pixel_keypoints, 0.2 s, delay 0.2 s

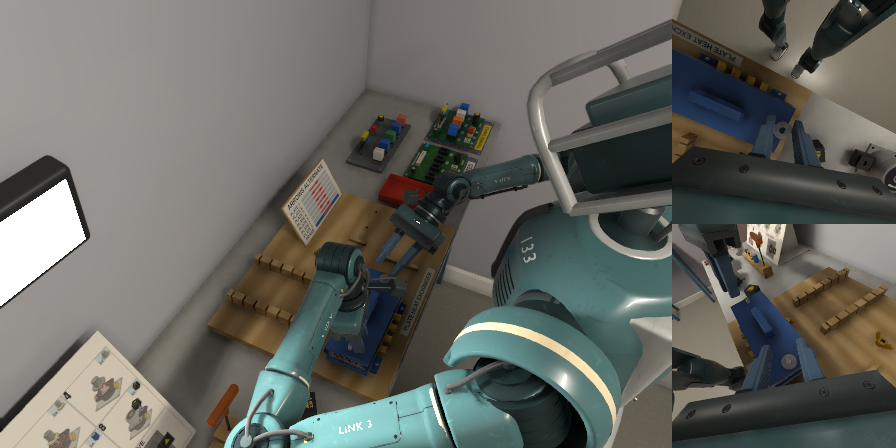R 110 85 1062, -63 77 3, -65 -56 52, 35. L 45 213 932, 19 73 66, -21 69 -70, 24. Base. Camera 946, 2 -71 -71

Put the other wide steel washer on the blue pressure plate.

R587493500 L507613517518677527518663509 B500500500
